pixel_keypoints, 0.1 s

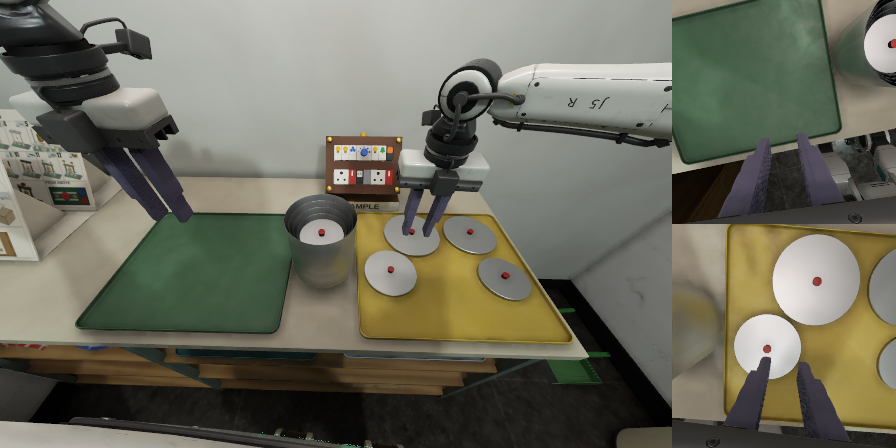R 170 10 472, 0 69 72, 100 7 -6, 32. L -258 -20 349, 0 69 72, 100 7 -7, 32. Base. Head 6 46. Camera 506, 0 -69 -72

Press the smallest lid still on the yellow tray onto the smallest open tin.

R622451525588516520612519520 L280368501350481501319478501 B500500500 E500500
